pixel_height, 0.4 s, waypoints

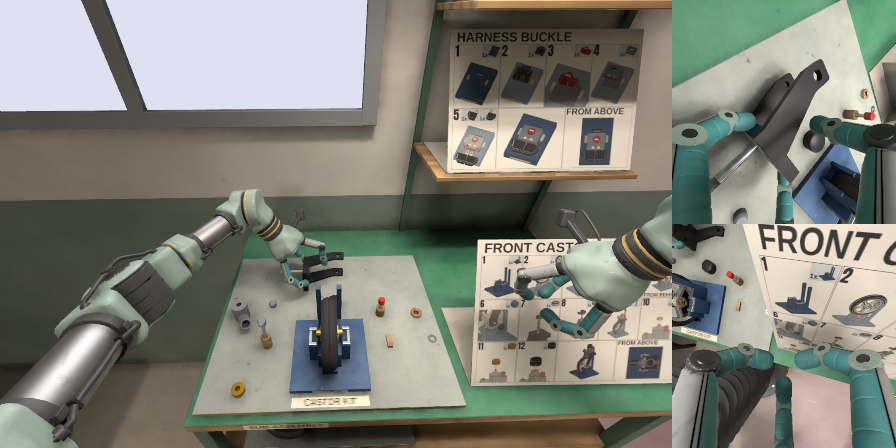R 330 384 301, -26 92 29, 91 34 -25, 26, tips 0 -21 133, 18 10 132, -18 10 132. L -63 545 536, 57 82 0, 82 -57 1, 66, tips 0 39 140, 37 -21 142, -37 -20 142. Base. Camera 614, 0 60 80, 100 0 0

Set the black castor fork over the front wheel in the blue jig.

R535301230500500500501i500500500m500500500 L312267070500500500470t500491502i483509499m517508499 B500500500
